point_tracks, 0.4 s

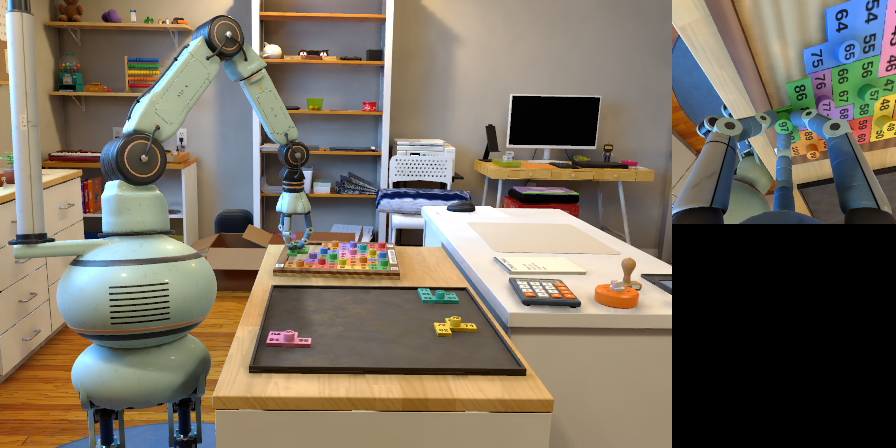R -118 56 1730, -2 98 21, 67 17 -72, 16, tips 0 -16 147, 13 8 147, -14 8 146. Base. Camera 1197, 2 -98 -21
0: (292.5, 200.6, 1.705)
1: (288.5, 241.9, 1.743)
2: (296.6, 244.4, 1.717)
3: (0.000, -0.016, 0.147)
4: (0.013, 0.008, 0.147)
5: (-0.014, 0.008, 0.146)
base: (0.000, 0.000, 0.000)

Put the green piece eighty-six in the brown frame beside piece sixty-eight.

0: (291.4, 206.4, 1.709)
1: (289.7, 248.0, 1.742)
2: (294.4, 249.4, 1.726)
3: (0.000, -0.010, 0.144)
4: (0.005, 0.002, 0.143)
5: (-0.006, 0.003, 0.143)
